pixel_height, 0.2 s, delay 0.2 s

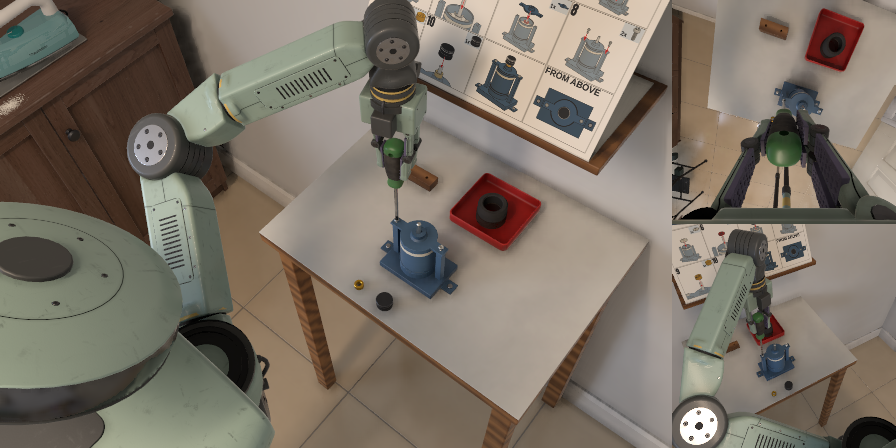R 17 789 686, 0 100 1, 91 1 -42, 31. Base. Camera 1064, -8 81 58, 100 10 0

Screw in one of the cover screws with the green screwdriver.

R394159273499610501469 B500500500
